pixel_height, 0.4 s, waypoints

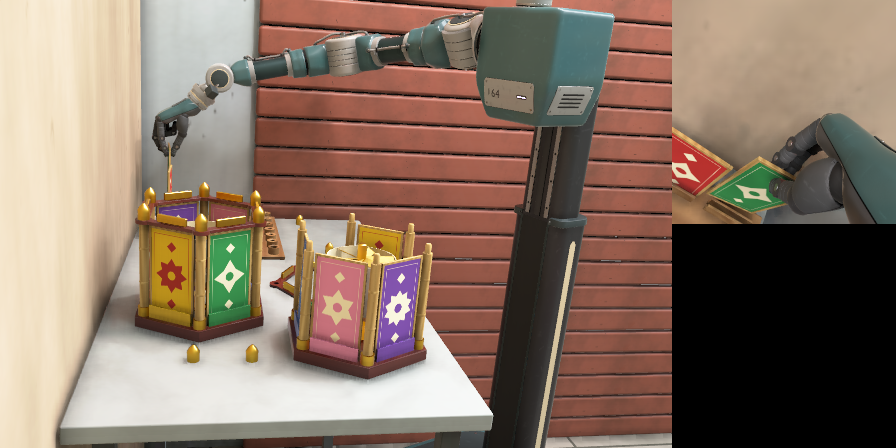R -396 324 1666, -9 100 -1, -98 -9 -20, 0, tips 15 39 125, 25 52 126, 6 54 125, -9 40 59, -21 39 54. Base. Camera 514, 2 28 96, 100 -7 0

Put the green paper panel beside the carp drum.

R153145217499475501500t502515495i497491497m499494497r499502497l500501498 B500500500
